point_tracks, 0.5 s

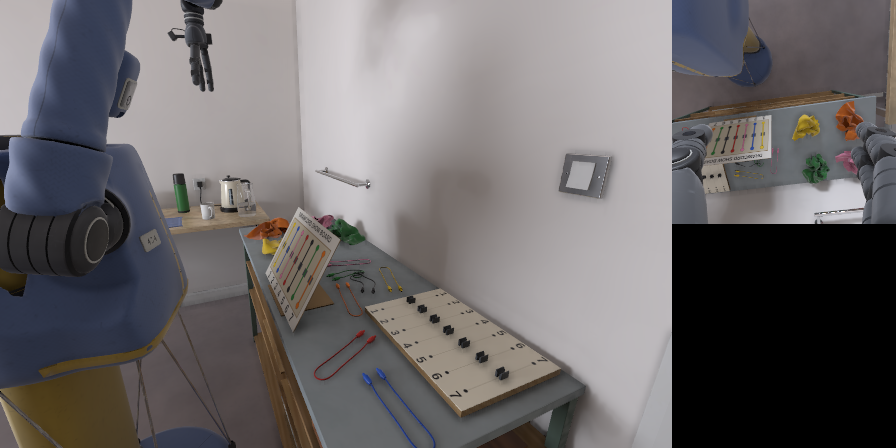R -470 -494 1104, 1 96 29, -19 -28 94, 152, tips 0 -92 177, 15 90 178, -15 90 178. Base. Camera 566, -1 -96 -29
0: (196.0, 43.2, 1.069)
1: (195.2, 78.1, 1.023)
2: (205.4, 84.9, 1.185)
3: (0.000, -0.092, 0.177)
4: (0.015, 0.090, 0.178)
5: (-0.015, 0.090, 0.178)
base: (0.000, 0.000, 0.000)

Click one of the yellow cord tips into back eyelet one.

0: (196.1, 43.1, 1.069)
1: (195.3, 78.0, 1.023)
2: (205.5, 84.8, 1.185)
base: (-0.008, 0.072, -0.059)
